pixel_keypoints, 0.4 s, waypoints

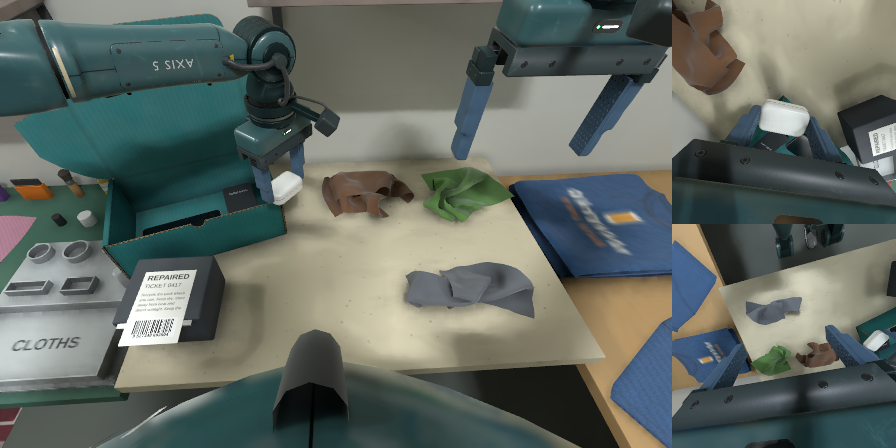R 180 -79 313, 0 67 74, -100 4 -4, 110. L -88 -68 545, -1 67 74, -59 59 -54, 63. Base. Head -3 48. Camera 496, 0 -67 -74

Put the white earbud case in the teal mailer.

R759155500 L384335545380438560421420518
